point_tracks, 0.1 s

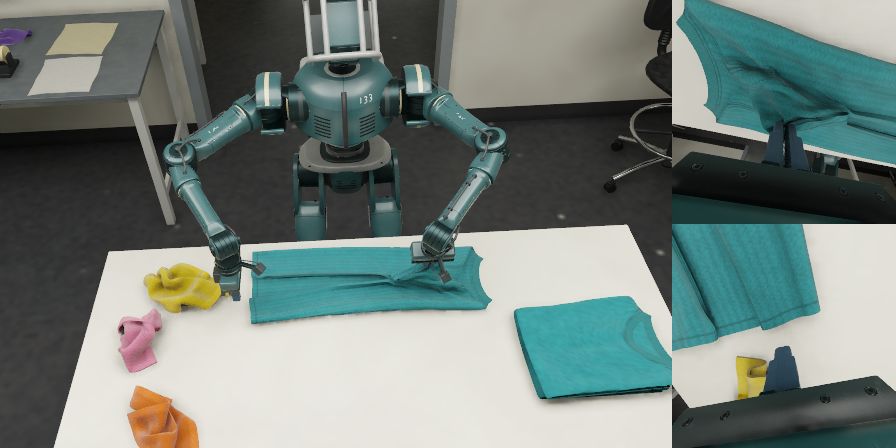R -274 199 1821, 4 70 72, 3 72 -70, 0. L 255 107 1820, 2 37 93, -100 6 0, 5. Base. Camera 2281, -4 -70 -71
0: (228.6, 267.0, 1.735)
1: (235.7, 292.3, 1.828)
2: (235.1, 298.1, 1.814)
10: (432.6, 247.6, 1.708)
11: (423.1, 262.3, 1.820)
12: (432.1, 261.8, 1.820)
base: (0.000, 0.000, 0.000)

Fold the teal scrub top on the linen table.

10: (433.5, 245.5, 1.692)
11: (424.7, 262.2, 1.802)
12: (432.0, 261.8, 1.802)
